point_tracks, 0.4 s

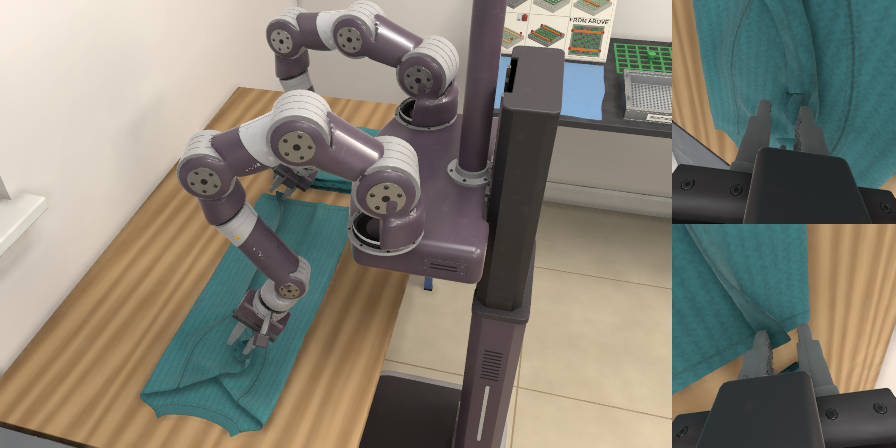R -147 -88 1736, -49 46 74, -82 -54 -20, 27. L -191 238 1337, -50 63 60, 83 55 11, 26. Base. Camera 1090, -4 -76 -65
0: (299.3, 165.2, 1.647)
1: (286.3, 194.2, 1.740)
2: (271.5, 184.5, 1.731)
10: (266.1, 307.6, 1.266)
11: (249.9, 346.6, 1.340)
12: (230.8, 334.7, 1.335)
base: (0.000, 0.000, 0.000)

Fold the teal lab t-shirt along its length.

0: (292.3, 157.5, 1.640)
1: (292.0, 193.9, 1.732)
2: (264.7, 180.0, 1.726)
10: (255.0, 301.2, 1.258)
11: (257.2, 347.4, 1.334)
12: (219.5, 328.8, 1.332)
